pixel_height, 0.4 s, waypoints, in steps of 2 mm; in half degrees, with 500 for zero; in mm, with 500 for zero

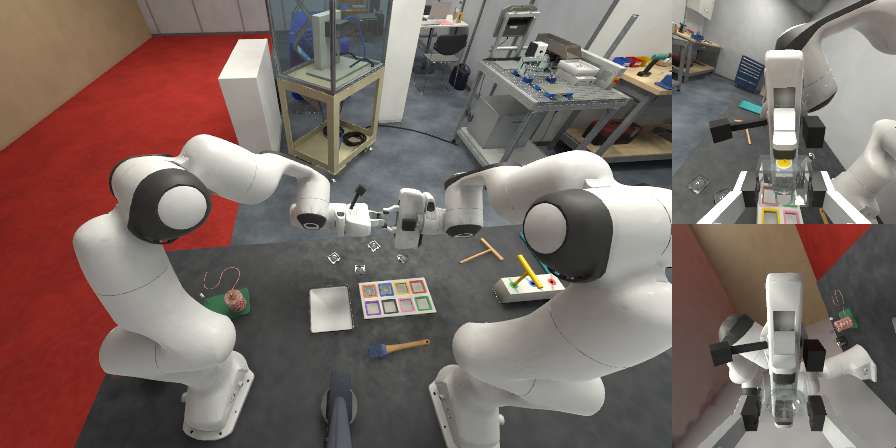R 162 619 554, -100 0 6, -3 90 -43, 39. L 140 619 556, 100 0 -6, -5 -44 -90, 39. Camera 1730, 0 76 65, 100 0 0

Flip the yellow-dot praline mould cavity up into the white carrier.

R385218556500500500461 L378218556500500500517
